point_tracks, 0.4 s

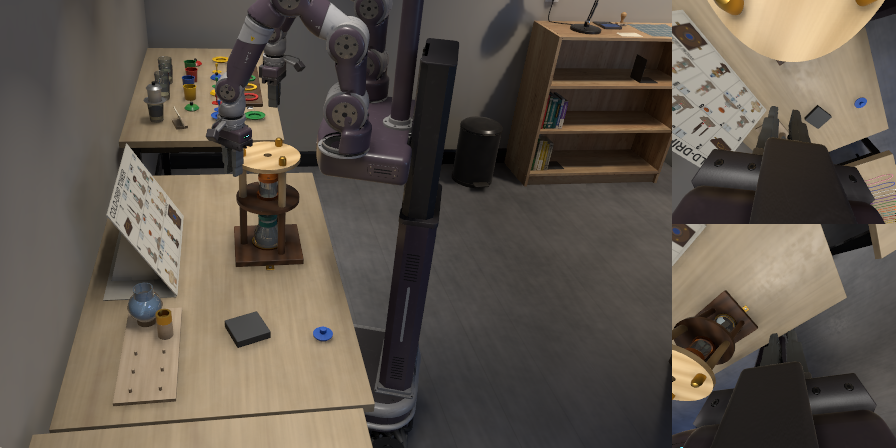R -195 -384 2029, -6 85 52, 24 -50 83, 13. L -267 -143 1677, -5 85 53, 82 34 -46, 18. Base. Camera 1103, 6 -85 -52
0: (273.4, 63.9, 1.967)
1: (271.5, 102.9, 2.016)
2: (274.8, 99.4, 2.043)
10: (230.9, 125.7, 1.613)
11: (238.0, 170.5, 1.668)
12: (227.1, 166.1, 1.686)
base: (0.000, 0.000, 0.000)

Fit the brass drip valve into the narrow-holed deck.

0: (273.2, 64.0, 1.966)
1: (271.3, 103.0, 2.016)
2: (274.7, 99.5, 2.043)
10: (208.2, 154.3, 1.558)
11: (224.9, 200.1, 1.613)
12: (196.1, 195.0, 1.627)
